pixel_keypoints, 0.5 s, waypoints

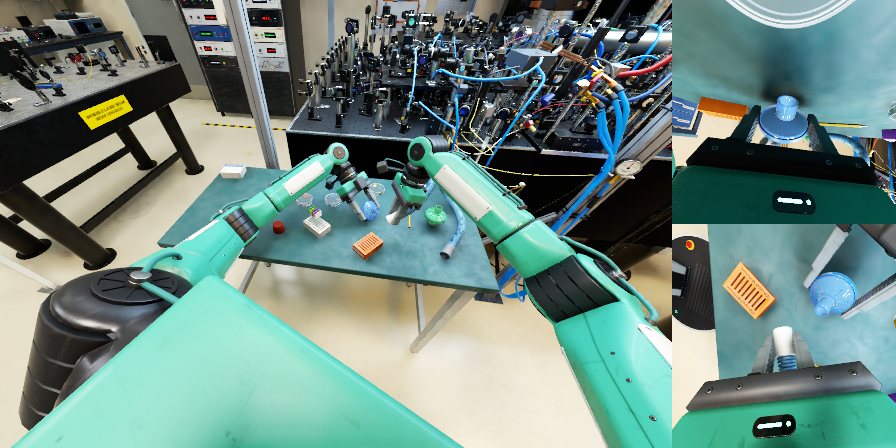R 173 -21 668, -22 73 64, -11 -67 73, 27. L 111 -44 750, 55 82 16, 66 -54 51, 67. Base. Camera 1284, 0 -69 -73

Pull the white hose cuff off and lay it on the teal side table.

R573449530561506522556501489 L513434500540468504523490497 B500500500
